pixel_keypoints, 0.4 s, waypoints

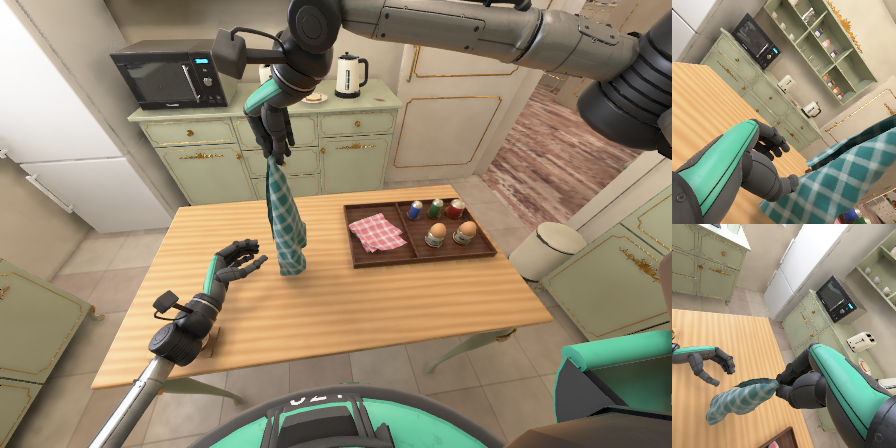R -107 -118 399, 0 68 73, -79 -44 42, 0, tips 13 43 125, 24 48 125, 4 50 125, -12 47 122, -28 49 109. L -189 67 534, 80 -39 46, 60 59 -54, 35, tips 15 -22 124, 21 -72 126, 4 -72 125, -13 -72 122, -28 -75 109. Base. Head -8 46. Camera 566, 0 -68 -74

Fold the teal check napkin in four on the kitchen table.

R423284499t504522491i496489496m500494497l500500500 L371580465427544493417526480t500499500i500500500m500501500r500501500l500501500 B500500500
